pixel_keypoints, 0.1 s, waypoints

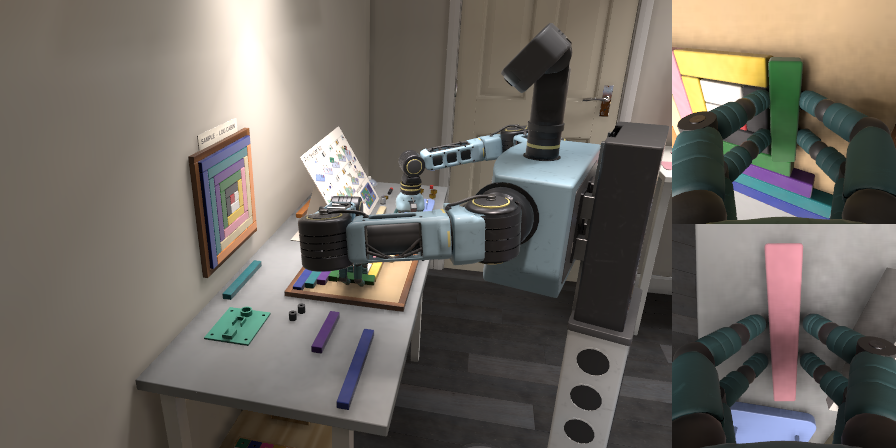R 220 30 1634, 1 92 38, -100 1 0, 28, tips 19 -22 131, 19 22 131, -19 22 131, -19 -22 131. L 50 131 1366, 12 73 67, -24 68 -69, 20, tips 18 19 131, 19 -17 131, -19 -18 130, -19 18 131. Base. Camera 675, -1 -92 -38

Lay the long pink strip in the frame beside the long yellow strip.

R573457500578513500565513500t500504500i500495500m500496500r500505500 L514526500518581504519570496t500497499i500504498m500503499r500496499 B500500500
